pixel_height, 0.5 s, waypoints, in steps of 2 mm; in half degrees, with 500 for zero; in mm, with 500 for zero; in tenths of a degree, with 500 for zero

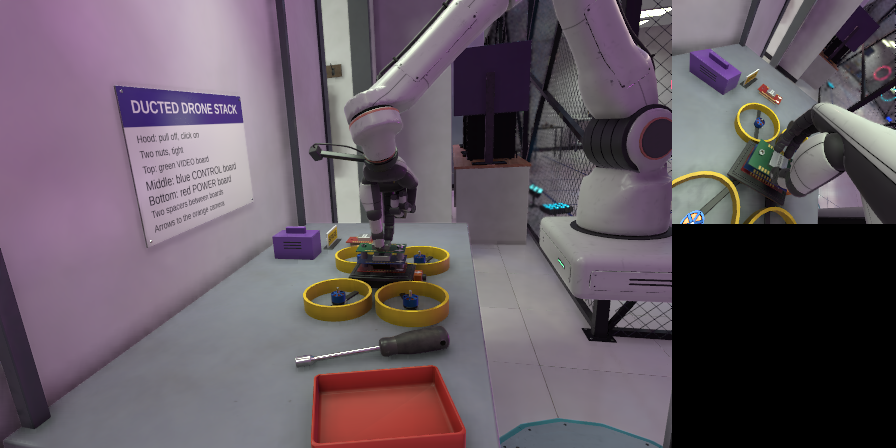R 80 248 827, 1 100 3, 27 -3 96, 26, tips 21 41 176, 34 87 179, 9 88 176, -14 60 80, -31 59 72. Base. Camera 1215, -2 25 97, 100 8 0

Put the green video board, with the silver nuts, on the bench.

R378229492500500500485t501519495i498486496m500497499r500500500l501500500 B500500500
